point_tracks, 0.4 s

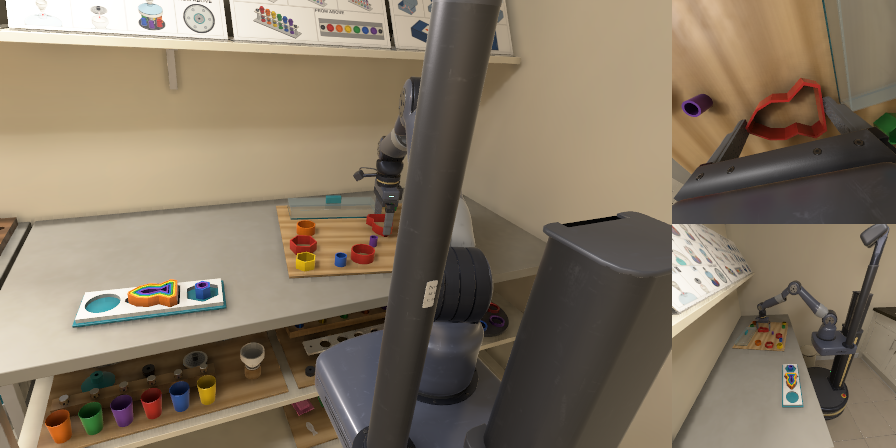R 138 -6 1244, -7 89 44, -13 -45 88, 107. Base. Camera 558, 7 -90 -44
0: (386.2, 183.3, 1.191)
1: (386.3, 230.7, 1.188)
2: (376.5, 211.9, 1.300)
base: (0.000, 0.000, 0.000)

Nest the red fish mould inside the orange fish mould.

0: (386.3, 183.4, 1.192)
1: (386.1, 230.2, 1.191)
2: (376.8, 212.4, 1.298)
